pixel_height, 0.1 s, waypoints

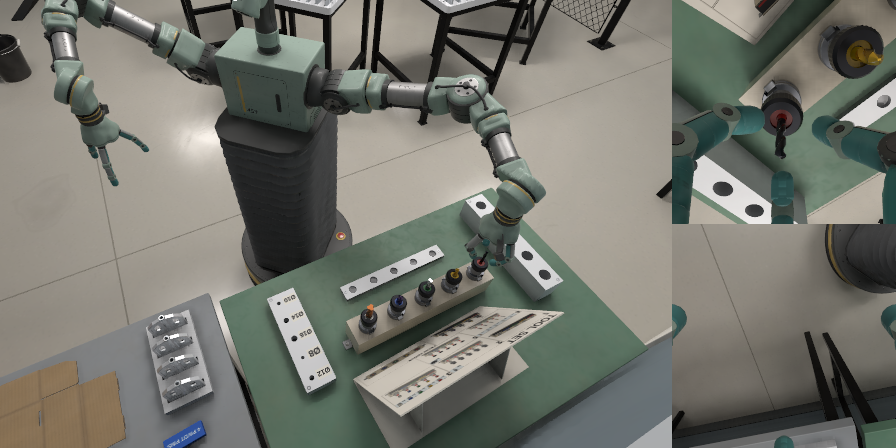R -624 806 818, 0 100 0, 95 0 -32, 142, tips 0 -82 147, 71 41 147, -71 41 147. L 394 858 545, 0 100 0, -97 0 -23, 47, tips 0 31 146, 31 -6 145, -27 -17 147. Base. Camera 1044, 1 80 59, 100 -1 0

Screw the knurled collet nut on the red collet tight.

R117160238500500500500 L482224254500499500517t500509500i505487502m493497500 B500500500
